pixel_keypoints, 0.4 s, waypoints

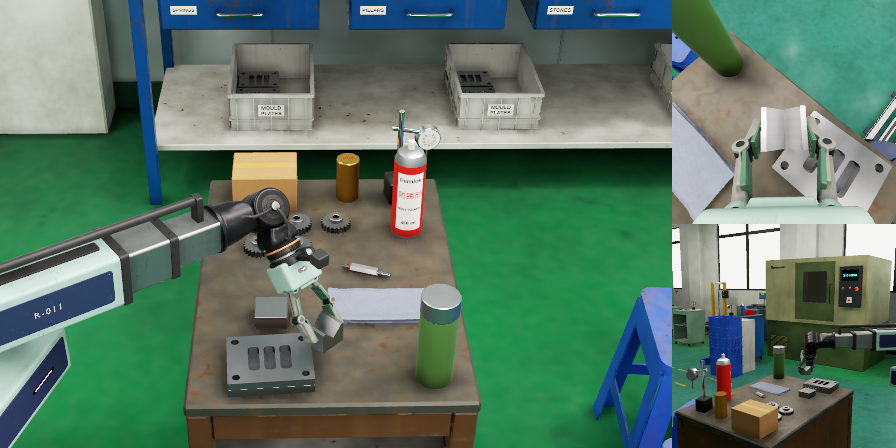R -24 180 1765, 44 89 9, -70 40 -59, 50. Base. Camera 1263, 1 -81 -58

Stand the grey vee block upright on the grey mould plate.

R405561499451630507433658506 B500499500
